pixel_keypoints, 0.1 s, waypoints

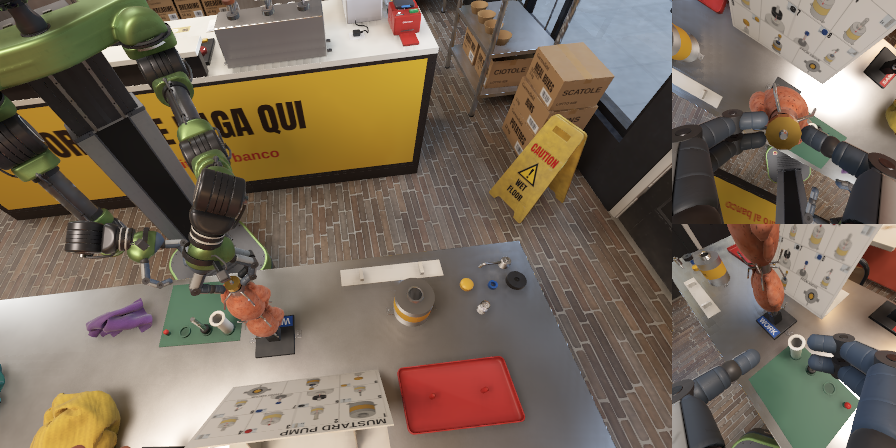R -413 135 881, 70 68 21, -56 71 -43, 46, tips 0 -32 130, 12 31 130, -12 31 130. L -219 134 713, 19 69 70, -85 47 -23, 32, tips 0 25 128, 12 -24 130, -12 -25 129. Base. Camera 1830, -8 -56 -82

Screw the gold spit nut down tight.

R308528501353562498336587502t500500500i500500500m500500501 L366548490392609488404572514t500500501i500498500m500499501 B500500500
